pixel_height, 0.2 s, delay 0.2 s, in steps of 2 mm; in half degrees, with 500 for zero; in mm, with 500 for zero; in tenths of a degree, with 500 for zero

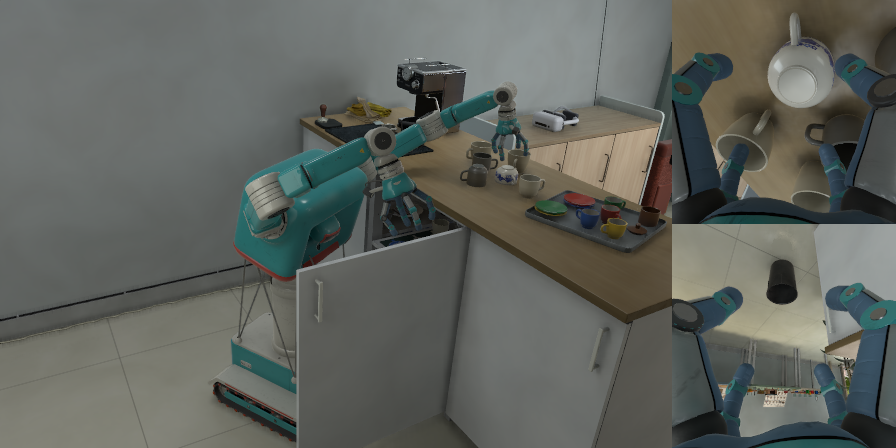R 203 610 1288, 41 87 -27, 90 -35 25, 85, tips 0 -49 123, 49 0 123, 0 49 123, -49 0 123. L 641 655 2004, 24 97 1, -66 17 -73, 100, tips 0 57 123, 57 0 123, 0 -57 123, -57 0 123. Base. Camera 1618, 1 43 90, 100 -3 0

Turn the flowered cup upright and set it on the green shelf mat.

R411223504500500500501t500500500i500500500m500500500r500500500 L508159466502513511501t500500500i500500500m500500500r500500500 B500500500
